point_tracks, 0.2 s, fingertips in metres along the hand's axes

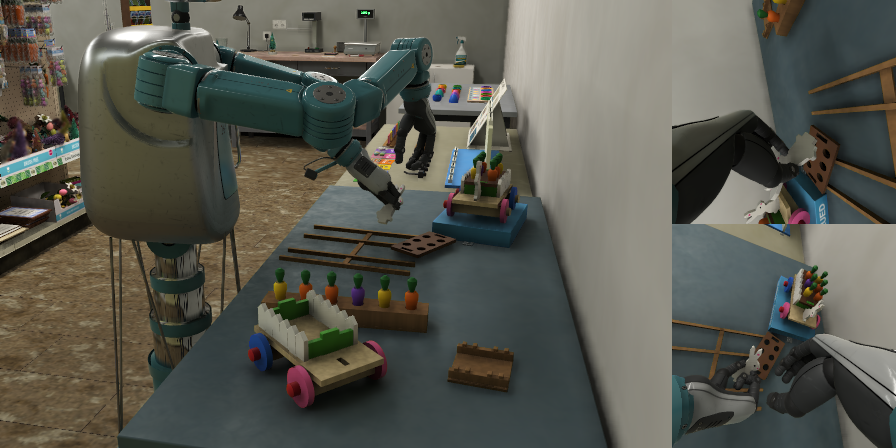R 150 -135 1422, -35 94 5, 73 23 65, 25, tips 14 26 124, 23 67 125, 6 66 125. L 122 -47 1485, 48 53 70, -62 -36 69, 5, tips 15 -34 124, 15 -63 125, 7 -45 63. Base. Camera 1403, 0 -95 -32
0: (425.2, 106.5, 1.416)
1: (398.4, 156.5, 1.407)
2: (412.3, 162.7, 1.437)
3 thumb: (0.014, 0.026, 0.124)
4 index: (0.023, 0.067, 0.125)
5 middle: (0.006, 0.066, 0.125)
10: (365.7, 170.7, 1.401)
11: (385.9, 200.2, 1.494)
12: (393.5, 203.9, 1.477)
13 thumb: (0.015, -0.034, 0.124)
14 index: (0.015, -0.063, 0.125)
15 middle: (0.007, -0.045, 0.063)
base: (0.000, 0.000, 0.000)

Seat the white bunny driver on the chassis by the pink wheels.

0: (420.4, 100.5, 1.463)
1: (396.1, 149.5, 1.452)
2: (409.0, 155.3, 1.483)
3 thumb: (0.015, 0.026, 0.124)
10: (355.9, 167.6, 1.420)
11: (383.4, 187.4, 1.514)
12: (389.1, 190.9, 1.500)
13 thumb: (0.016, -0.048, 0.119)
14 index: (0.018, -0.049, 0.120)
